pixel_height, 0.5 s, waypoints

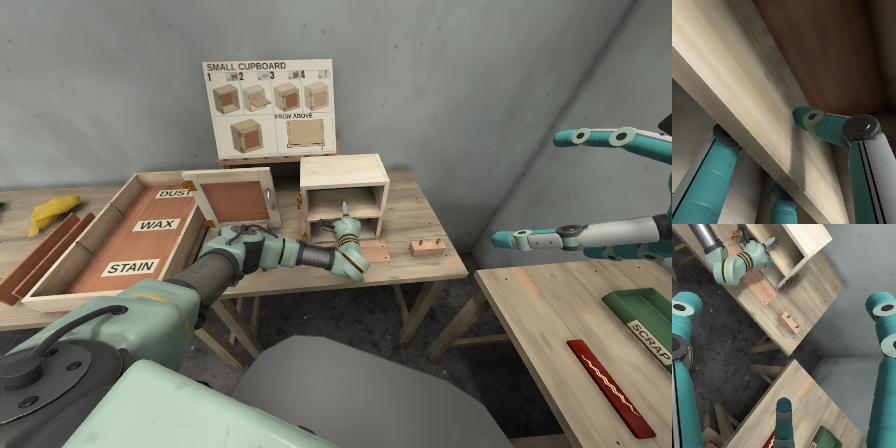R 253 181 199, -25 67 70, 89 -12 44, 142, tips 0 -82 147, 71 41 147, -71 41 147. L 22 538 597, -8 8 99, -1 -100 8, 4, tips 0 17 145, 5 -4 146, -4 -5 146. Base. Head 19 45. Camera 663, 0 71 70, 100 0 0

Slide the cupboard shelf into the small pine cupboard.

R559210482500500500500 L342205127500500500496t500499500i499500500m501500500 B500500499
